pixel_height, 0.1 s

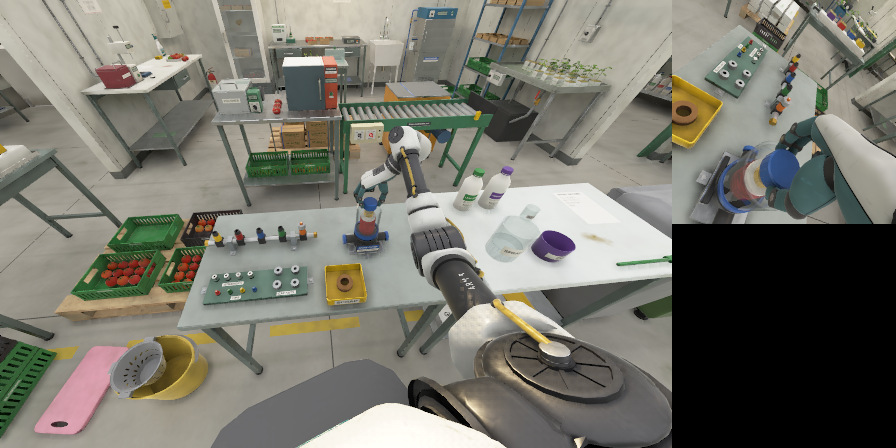R 116 500 577, 0 100 -1, -100 0 2, 40, tips 15 20 124, 25 74 125, 6 75 125, -10 40 63, -21 39 57. Base. Head -22 46. Camera 685, 0 72 69, 100 0 0

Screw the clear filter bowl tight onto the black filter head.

R370202186501548500485t503527493i498483496m500485496r500500498l501501498 B500500500
